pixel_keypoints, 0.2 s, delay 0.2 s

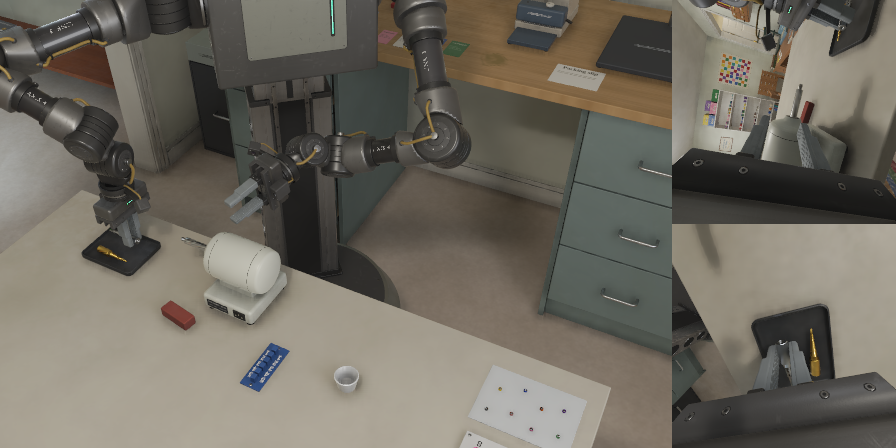R -435 28 1569, 3 76 65, -49 58 -65, 15. L -204 -29 1480, -69 61 -40, 12 64 76, 40. Base. Camera 1876, -3 -75 -66

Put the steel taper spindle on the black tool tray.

R287466509302526506296535512 L441426500 B500500500
